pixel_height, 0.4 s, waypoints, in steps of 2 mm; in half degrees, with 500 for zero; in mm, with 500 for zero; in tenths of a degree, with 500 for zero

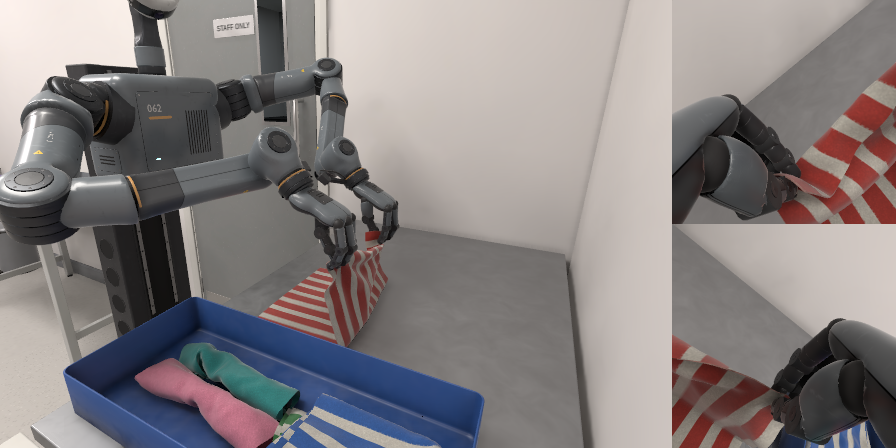R 0 278 620, 6 100 -3, 88 -7 -47, 0, tips 17 46 121, 24 56 124, 6 56 124, -13 52 121. L 103 318 828, 6 100 -4, -88 7 48, 0, tips 15 -42 122, 24 -53 124, 6 -54 125, -13 -48 121. Base. Camera 1260, 0 32 95, 100 0 0

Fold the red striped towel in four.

R335256492500500500500t502512495i499490496m500497498r500500500 L378236472500500500501t505479491i499512495m500507497r500500500 B485500500
